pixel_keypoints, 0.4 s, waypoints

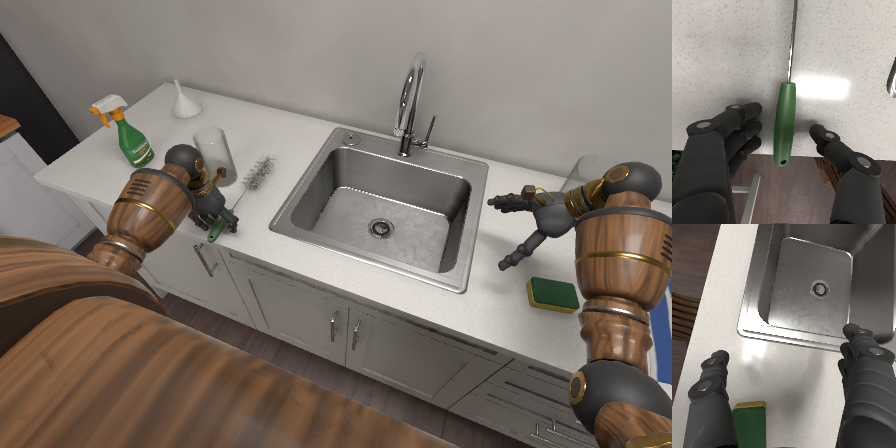R 367 19 733, -49 35 80, 17 -86 48, 126, tips 0 -75 145, 23 74 147, 0 74 147, -23 74 147. L -313 -1 903, 4 56 83, 92 30 -24, 55, tips 0 39 145, 23 -33 147, 0 -34 147, -23 -34 147. Camera 724, 0 -63 -78

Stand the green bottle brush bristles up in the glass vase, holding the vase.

R720480500t500500500i500500500m500500500r500500500 L368458502391503506378496497t500478496i500512498m500512498r500513498
